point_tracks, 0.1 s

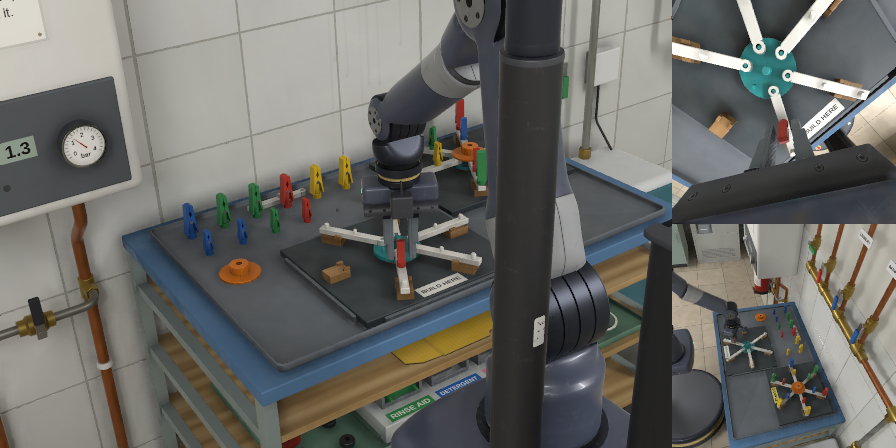R 101 40 1402, 6 88 47, 100 -7 0, 23. Base. Camera 772, -6 -88 -47
0: (398.2, 179.0, 1.345)
1: (386.4, 249.6, 1.402)
2: (414.0, 247.8, 1.402)
base: (0.000, 0.000, 0.000)

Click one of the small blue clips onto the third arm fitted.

0: (397.6, 172.8, 1.341)
1: (385.8, 243.9, 1.398)
2: (413.5, 242.1, 1.398)
